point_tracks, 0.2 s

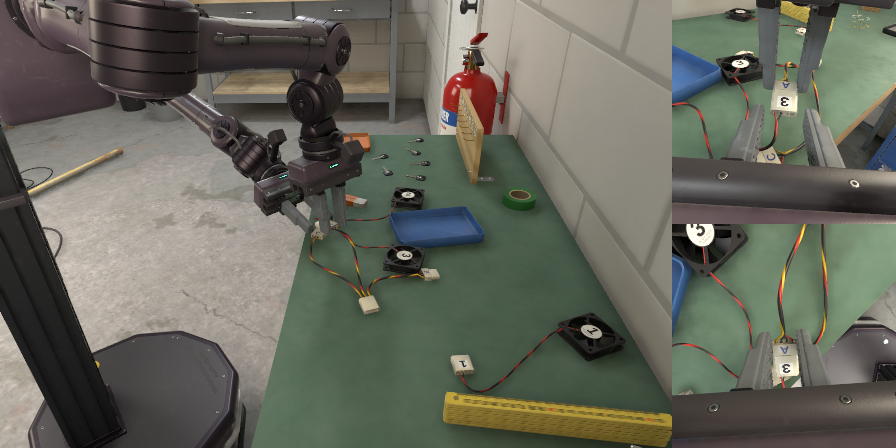R -5 -2 823, 12 88 45, -78 37 -51, 22. L -34 -5 864, 62 60 -51, -77 36 -52, 35. Camera 491, -3 -85 -52
0: (322.3, 153.5, 0.769)
1: (341.5, 217.0, 0.834)
2: (322.0, 226.2, 0.813)
10: (277.4, 181.8, 0.925)
11: (303.2, 225.7, 0.850)
12: (327.9, 214.6, 0.878)

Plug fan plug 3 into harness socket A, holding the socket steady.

0: (323.1, 155.9, 0.767)
1: (337.0, 221.9, 0.827)
2: (326.3, 225.6, 0.819)
10: (266.9, 168.4, 0.942)
11: (291.2, 210.2, 0.866)
12: (315.9, 199.8, 0.895)
